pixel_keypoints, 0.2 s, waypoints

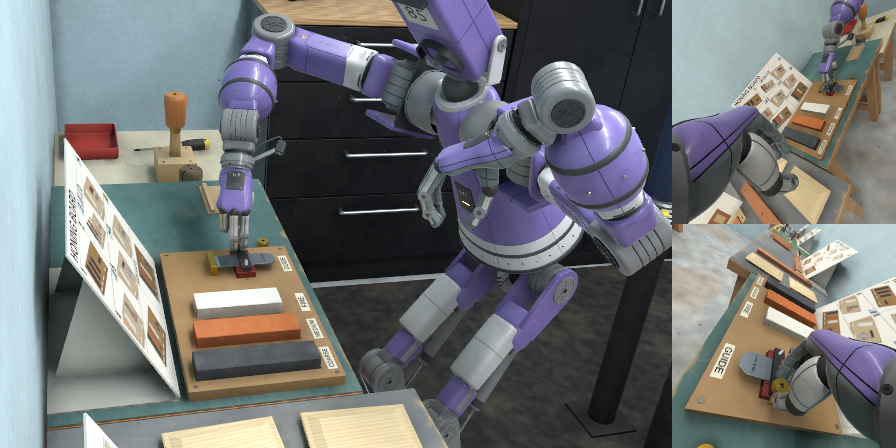R -187 32 1613, -9 88 46, 1 46 -89, 18, tips 16 31 124, 23 65 125, 7 64 125, -10 42 58. L 165 -11 1145, -9 89 45, 95 22 -23, 30, tips 15 -24 124, 21 -69 126, 4 -69 125, -12 -70 122. Base. Camera 834, 9 -89 -45

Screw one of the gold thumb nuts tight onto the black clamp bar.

R407440500406519496401527504t502506498i499497499m500498499r500500500 L632365500637492499598480500t500500500i500500500m500500500r500500500 B500500500
